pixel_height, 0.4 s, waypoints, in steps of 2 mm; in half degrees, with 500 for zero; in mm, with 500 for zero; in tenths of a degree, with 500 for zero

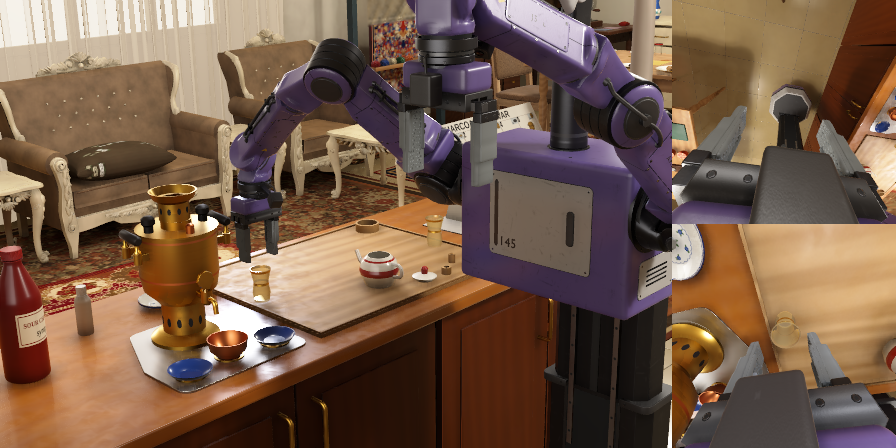R -182 639 1896, 0 100 0, 74 0 67, 60. L 120 275 1102, 0 100 0, -69 0 73, 94. Base. Camera 1684, -1 29 96, 100 3 0

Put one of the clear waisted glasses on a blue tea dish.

R259270501 L446166705 B500500500
